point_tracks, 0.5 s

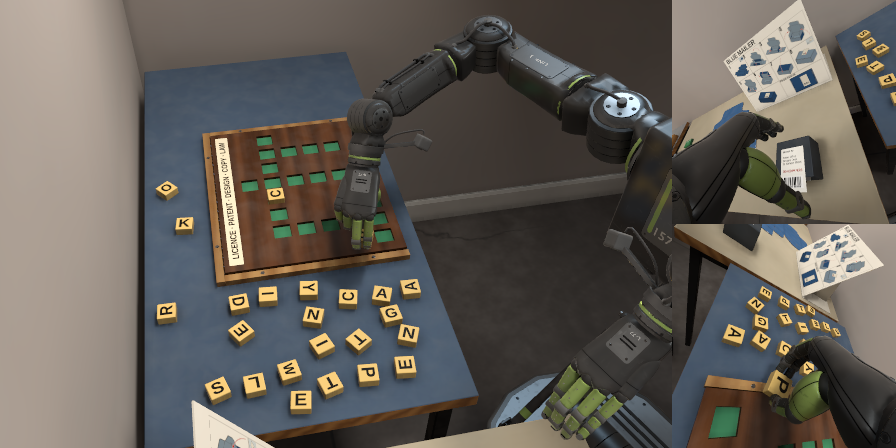R 54 20 1306, -1 70 71, -19 70 -69, 29, tips 15 25 124, 23 69 125, 6 69 125, -10 43 56, -22 41 51. L 326 223 900, -1 71 71, 85 -37 38, 96, tips 15 12 123, 21 -106 124, 4 -106 125, -13 -107 122, -28 -104 102. Base. Camera 1016, 0 -70 -71
0: (366.2, 186.5, 1.221)
1: (365.4, 224.3, 1.323)
2: (361.3, 242.5, 1.289)
3: (0.015, 0.025, 0.124)
4: (0.023, 0.069, 0.125)
5: (0.006, 0.069, 0.125)
6: (-0.010, 0.043, 0.056)
7: (-0.022, 0.041, 0.051)
10: (610.6, 339.4, 0.815)
11: (614.0, 372.8, 0.922)
12: (551.4, 414.0, 0.878)
13: (0.015, 0.012, 0.123)
14: (0.021, -0.106, 0.124)
15: (0.004, -0.106, 0.125)
16: (-0.013, -0.107, 0.122)
17: (-0.028, -0.104, 0.102)
base: (0.000, 0.000, 0.000)

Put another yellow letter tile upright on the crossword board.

0: (388.6, 178.2, 1.277)
1: (383.0, 217.8, 1.374)
2: (387.2, 229.8, 1.350)
3: (0.016, 0.040, 0.120)
4: (0.023, 0.060, 0.123)
5: (0.006, 0.061, 0.123)
6: (-0.011, 0.043, 0.056)
7: (-0.021, 0.041, 0.051)
10: (610.6, 339.2, 0.815)
11: (614.1, 372.6, 0.922)
12: (551.4, 413.9, 0.878)
